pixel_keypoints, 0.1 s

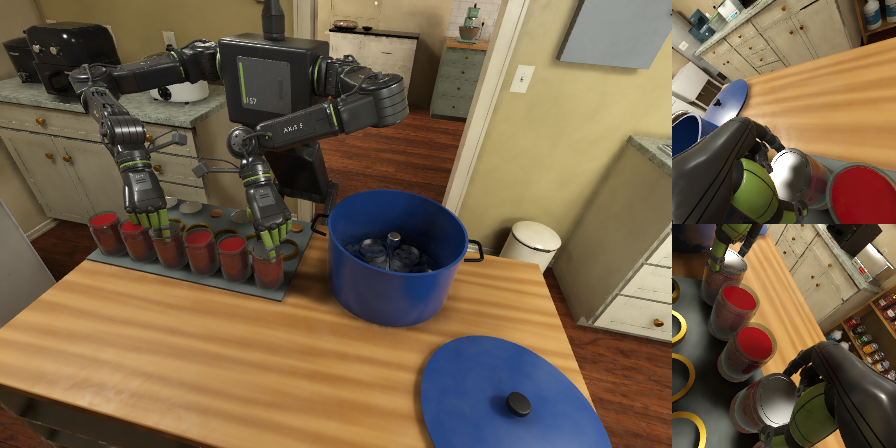R -395 11 757, -5 79 61, 49 55 -67, 42, tips 15 7 124, 15 84 125, 6 44 71, -10 40 64, -21 39 58. L -154 52 721, -4 80 60, -50 -53 68, 41, tips 15 -8 124, 15 -85 125, 6 -44 72, -10 -40 64, -21 -40 58. Base. Camera 596, 5 -80 -60

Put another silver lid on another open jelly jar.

R313438500327496497331516503t500501500i500499500m500500500r500500500l501500501 L424465500425523497433545503t500499500i500502500m500500500r500500501l500500500 B500500500
